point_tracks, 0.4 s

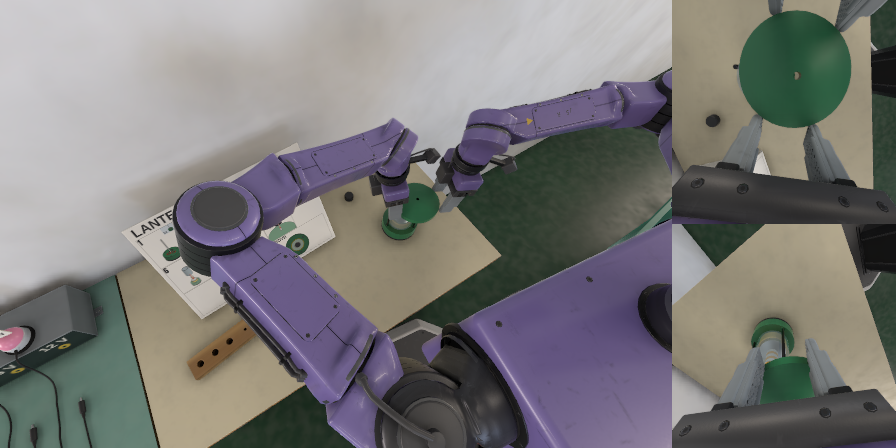R 256 -64 736, -9 49 87, 14 87 -47, 50. L 133 -47 731, 16 45 88, 16 87 -47, 50. Base. Camera 814, -3 -47 -88
0: (464.4, 163.8, 0.632)
1: (437.3, 184.8, 0.753)
2: (446.0, 208.8, 0.720)
10: (390.8, 173.7, 0.625)
11: (394.3, 215.8, 0.714)
12: (387.3, 191.4, 0.747)
base: (0.000, 0.000, 0.000)

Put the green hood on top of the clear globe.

0: (451.8, 157.2, 0.662)
1: (426.9, 178.3, 0.783)
2: (435.1, 201.0, 0.750)
10: (382.9, 166.4, 0.656)
11: (387.6, 207.5, 0.745)
12: (381.4, 184.4, 0.778)
